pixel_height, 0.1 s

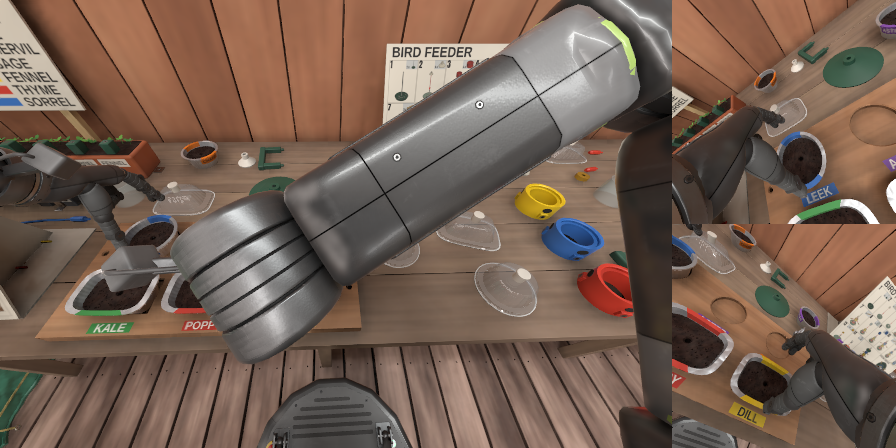R -60 309 169, 0 100 2, -5 -2 100, 87, tips 15 -4 125, 24 98 125, 6 98 126, -10 41 66, -21 39 59. L -352 310 266, 7 100 -1, 5 -2 -100, 96, tips 15 12 123, 24 -105 125, 6 -106 125, -10 -40 66, -21 -39 59. Base. Camera 395, 1 77 64, 100 -1 0

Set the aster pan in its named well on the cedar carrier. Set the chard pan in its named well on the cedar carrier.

R302231102500491500509t500492498i500505500m500508500r500500499l500500500 L145191103500493502499t500500500i500498500m500500500r500500501l500500500 B500500500
